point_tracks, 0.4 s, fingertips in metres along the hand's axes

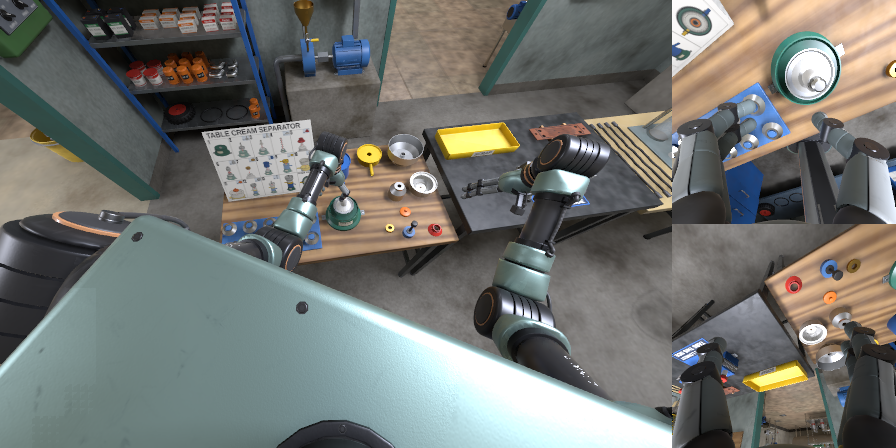R 447 -74 639, 7 20 98, -96 -25 12, 126, tips 0 -75 146, 12 74 147, -12 74 147. L -17 -109 823, -3 43 90, 91 38 -15, 62, tips 0 40 145, 12 -39 146, -12 -39 146. Base. Camera 871, 0 -45 -89
0: (523.3, 180.8, 0.522)
1: (519.1, 203.2, 0.630)
2: (465.4, 191.1, 0.648)
3 thumb: (0.000, -0.075, 0.146)
4 index: (0.012, 0.074, 0.147)
5 middle: (-0.012, 0.074, 0.147)
10: (330.5, 172.9, 0.715)
11: (340.5, 197.5, 0.817)
12: (320.2, 189.5, 0.830)
13 thumb: (0.000, 0.040, 0.145)
14 index: (0.012, -0.039, 0.146)
15 middle: (-0.012, -0.039, 0.146)
base: (0.000, 0.000, 0.000)

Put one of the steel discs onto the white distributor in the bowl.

10: (310.4, 189.4, 0.774)
11: (322.0, 211.3, 0.873)
12: (304.1, 202.6, 0.890)
